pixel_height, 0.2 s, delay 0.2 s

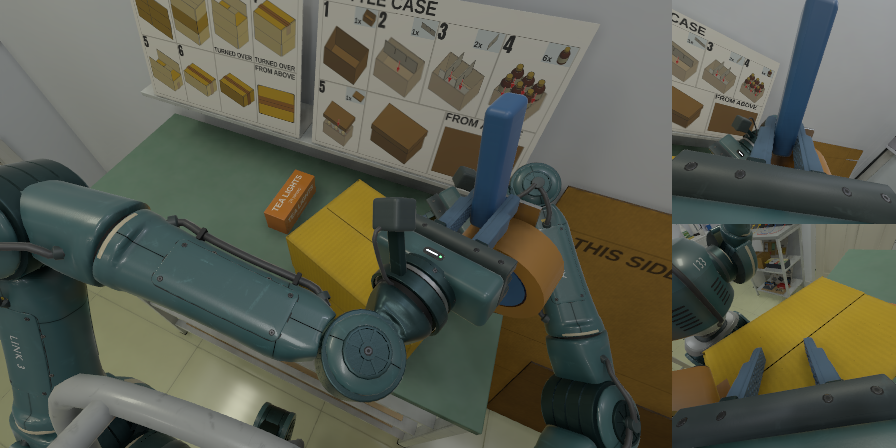R 100 472 269, -84 49 -25, -28 0 96, 50. L 156 274 217, 69 1 72, 71 -23 -67, 22. Base. Camera 679, -1 82 57, 100 1 0

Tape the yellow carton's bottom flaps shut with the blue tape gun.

R401256200500501498500 L488204397502499501487 B500500500
